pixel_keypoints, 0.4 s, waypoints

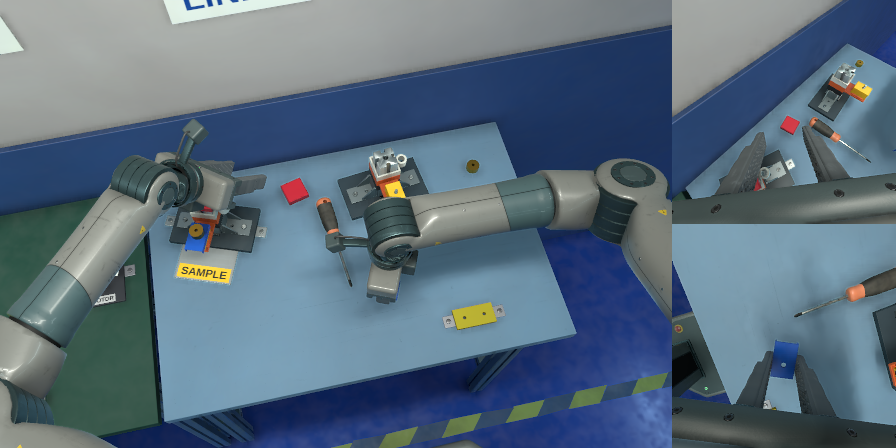R 89 113 1114, 4 42 91, 21 -89 40, 33. L -160 -85 1072, 37 -13 92, 88 38 -30, 56. Base. Camera 1123, -3 -43 -90

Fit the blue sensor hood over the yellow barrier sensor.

R555506498556564500548529498 L368433500 B500500500
